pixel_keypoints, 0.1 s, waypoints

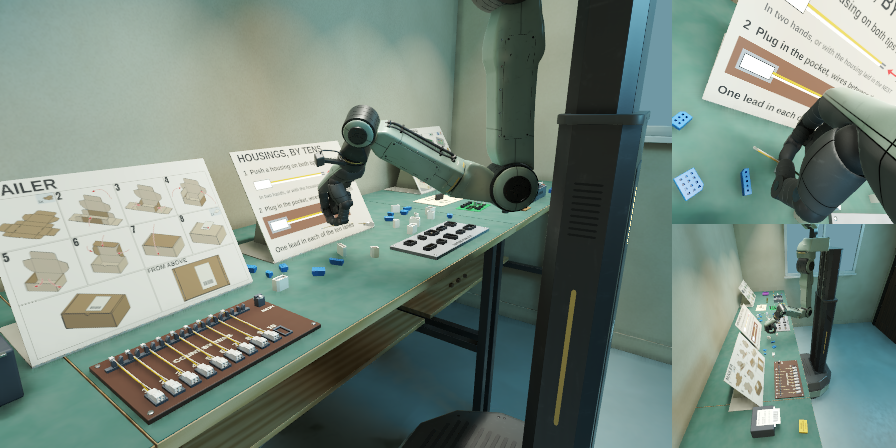R 2 6 1057, 9 97 21, -44 -15 89, 0, tips 22 49 128, 25 63 131, 9 54 77, -14 51 68. Base. Camera 1157, -2 -96 -26

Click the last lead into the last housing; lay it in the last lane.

R488444437495524438491521439t501505498i501495497m500500501r500500500 B500500500
